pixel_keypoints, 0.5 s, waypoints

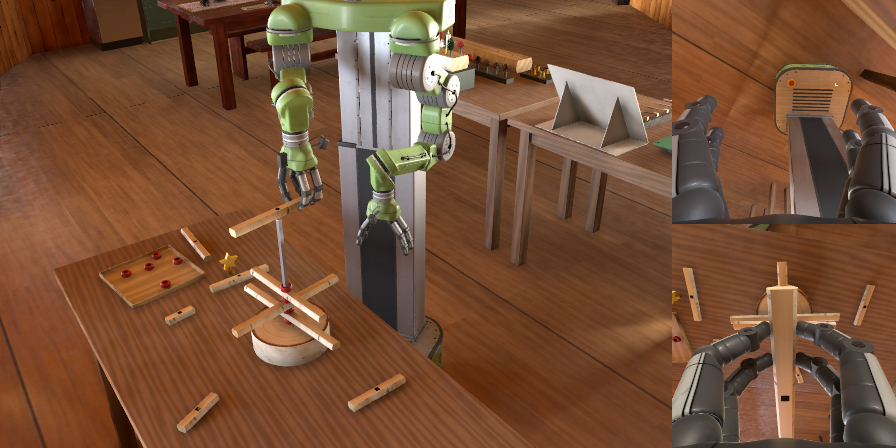R -83 -57 1662, 6 87 48, 66 33 -67, 20, tips 19 -18 145, 18 17 145, -18 17 145, -18 -18 145. L 142 57 2036, 6 87 49, -88 -18 43, 126, tips 18 74 147, 18 -74 147, -18 -74 147, -18 74 147. Base. Camera 1131, -6 -87 -48

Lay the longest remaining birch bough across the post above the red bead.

R465475542466537538473542544t500520491i500470485m500469484r500532483 L546473500 B500500500
